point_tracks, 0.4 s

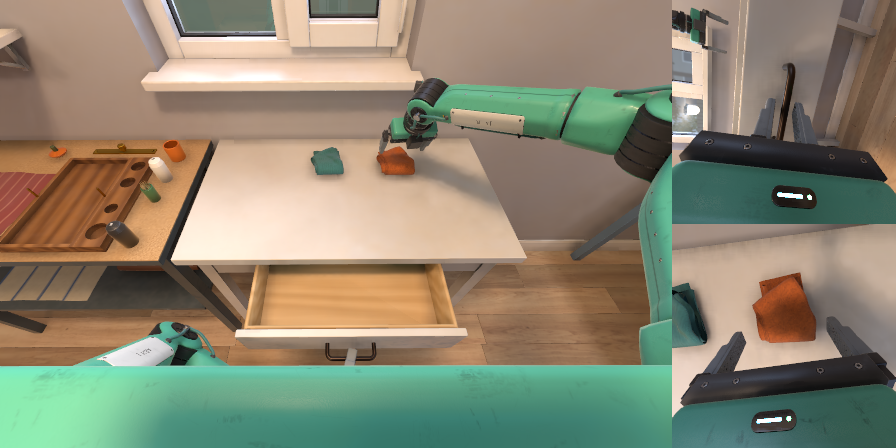R 193 -224 788, -4 19 98, 100 -8 5, 110. L 36 309 623, 26 -66 70, 0 73 69, 24. Base. Head 0 53. Camera 1376, 0 -60 -80
0: (414.5, 123.5, 0.670)
1: (379.2, 147.8, 0.784)
2: (422.9, 145.0, 0.791)
10: (337.4, 417.2, 0.539)
11: (350.2, 360.1, 0.638)
12: (351.0, 352.7, 0.608)
base: (0.000, 0.000, 0.000)
head: (-0.002, 0.927)

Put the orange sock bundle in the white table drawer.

0: (407.9, 133.4, 0.726)
1: (375.8, 154.8, 0.840)
2: (416.7, 152.1, 0.847)
10: (337.5, 416.8, 0.539)
11: (350.3, 359.8, 0.639)
12: (351.1, 352.5, 0.609)
